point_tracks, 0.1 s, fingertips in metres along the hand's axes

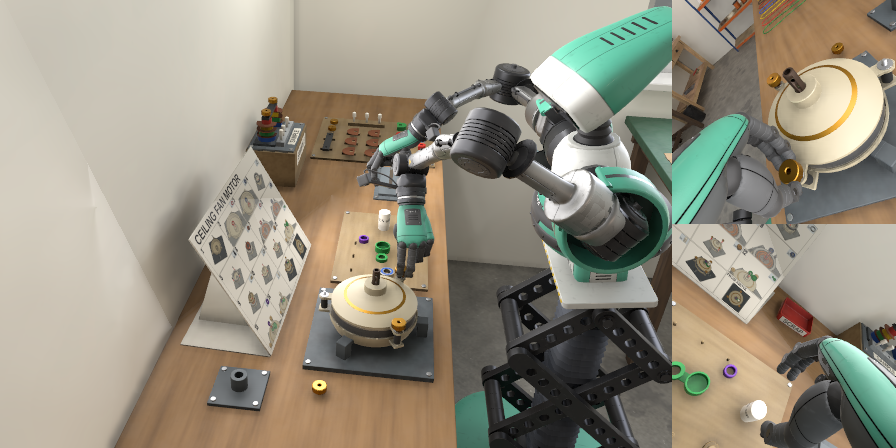R 139 -109 1677, -3 86 51, -100 -7 6, 56, tips 15 11 124, 24 82 125, 7 82 126, -10 40 66, -21 39 60. L 144 95 1436, -4 86 51, -5 -51 86, 19, tips 16 -28 124, 24 -64 125, 6 -61 125, -10 -43 56, -22 -41 51. Base. Camera 926, 3 -85 -52
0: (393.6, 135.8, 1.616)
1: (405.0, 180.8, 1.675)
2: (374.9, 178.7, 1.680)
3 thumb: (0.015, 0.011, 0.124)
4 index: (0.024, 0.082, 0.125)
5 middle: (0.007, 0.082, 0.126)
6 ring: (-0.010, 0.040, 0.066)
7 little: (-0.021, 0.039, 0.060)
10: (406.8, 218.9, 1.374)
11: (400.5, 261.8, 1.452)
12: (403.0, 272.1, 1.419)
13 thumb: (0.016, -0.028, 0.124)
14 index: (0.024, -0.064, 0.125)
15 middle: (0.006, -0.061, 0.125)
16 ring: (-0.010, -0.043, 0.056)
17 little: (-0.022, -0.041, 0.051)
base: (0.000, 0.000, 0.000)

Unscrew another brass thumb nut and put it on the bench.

0: (393.5, 135.8, 1.616)
1: (405.0, 180.9, 1.675)
2: (374.8, 178.7, 1.680)
6 ring: (-0.010, 0.041, 0.066)
10: (406.8, 218.6, 1.374)
11: (401.5, 261.5, 1.452)
12: (401.9, 271.8, 1.418)
13 thumb: (0.016, -0.027, 0.124)
14 index: (0.024, -0.065, 0.125)
15 middle: (0.006, -0.062, 0.125)
16 ring: (-0.010, -0.043, 0.055)
17 little: (-0.021, -0.041, 0.051)
